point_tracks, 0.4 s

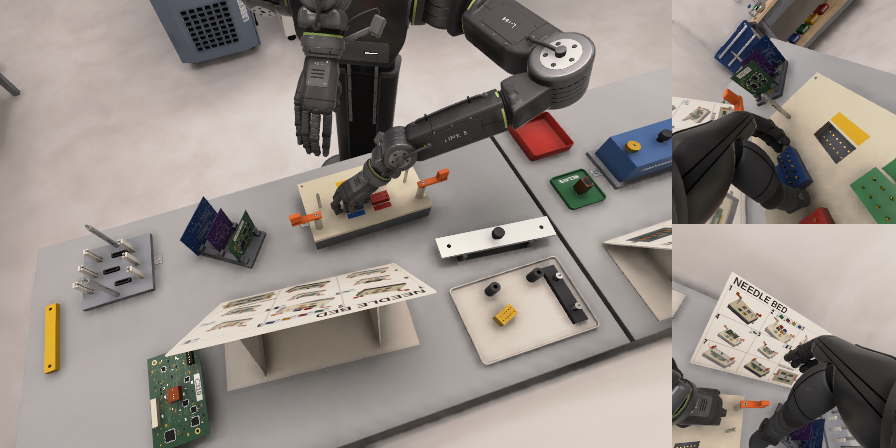R -12 -165 596, 7 46 89, -22 87 -44, 81, tips 13 -10 103, 18 89 104, 3 90 105, -11 90 102, -24 88 86. L 40 -49 839, 6 48 88, 95 -28 9, 54, tips 12 -5 104, 20 -72 105, 6 -72 106, -9 -35 53, -19 -34 48. Base. Camera 794, -7 -46 -89
0: (321.3, 67.9, 0.490)
1: (334.7, 106.2, 0.618)
2: (321.5, 150.2, 0.574)
3: (0.013, -0.010, 0.103)
4: (0.018, 0.089, 0.104)
5: (0.003, 0.090, 0.105)
6: (-0.011, 0.090, 0.102)
7: (-0.024, 0.088, 0.086)
10: (350.3, 173.1, 0.734)
11: (365.8, 198.6, 0.843)
12: (336.9, 207.1, 0.836)
13: (0.012, -0.005, 0.104)
14: (0.020, -0.072, 0.105)
15: (0.006, -0.072, 0.106)
16: (-0.009, -0.035, 0.053)
17: (-0.019, -0.034, 0.048)
base: (0.000, 0.000, 0.000)

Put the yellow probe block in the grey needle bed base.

0: (321.3, 67.9, 0.490)
1: (334.7, 106.3, 0.618)
2: (321.5, 150.2, 0.574)
10: (350.6, 169.6, 0.722)
11: (364.9, 196.3, 0.830)
12: (338.4, 204.1, 0.824)
13: (0.013, -0.011, 0.105)
14: (0.019, -0.070, 0.105)
15: (0.006, -0.069, 0.105)
16: (-0.009, -0.033, 0.056)
17: (-0.018, -0.032, 0.050)
